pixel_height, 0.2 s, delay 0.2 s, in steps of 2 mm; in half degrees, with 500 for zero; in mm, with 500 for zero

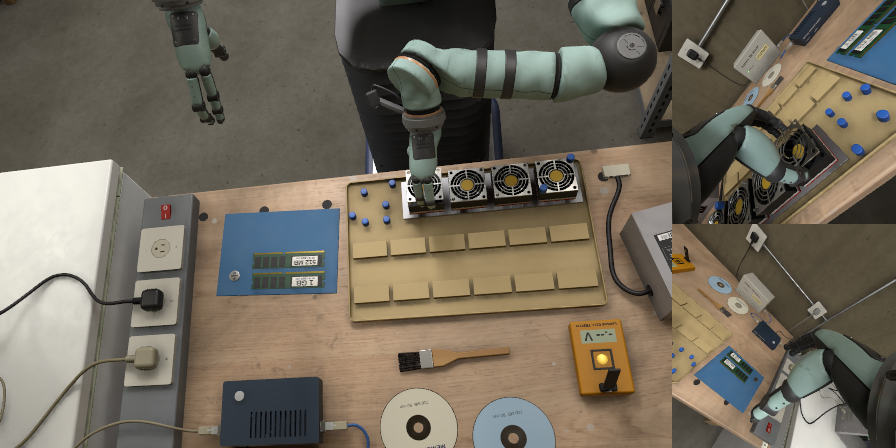R -292 655 497, 0 100 0, -3 0 -100, 81, tips 13 -10 103, 18 89 104, 3 90 105. L -42 953 471, 1 100 -1, -2 1 100, 57, tips 13 -5 104, 18 -75 105, 3 -75 106. Camera 1900, -18 90 39, 98 20 0

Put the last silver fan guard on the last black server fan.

R218084622500500500500 L423185470500500496485t500495500i500502500m500501500
